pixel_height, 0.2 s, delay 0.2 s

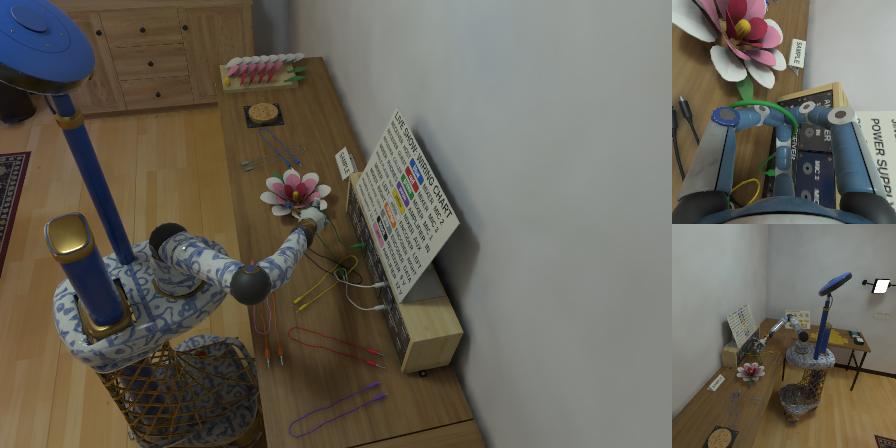R 4 1262 1211, 19 44 88, 89 -46 4, 0, tips 0 -7 133, 8 3 134, -5 2 134. Base. Camera 1430, 4 74 67, 100 -5 0

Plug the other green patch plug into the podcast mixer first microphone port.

R315195230506494499500t500509494i488494490m514493489 B500500500
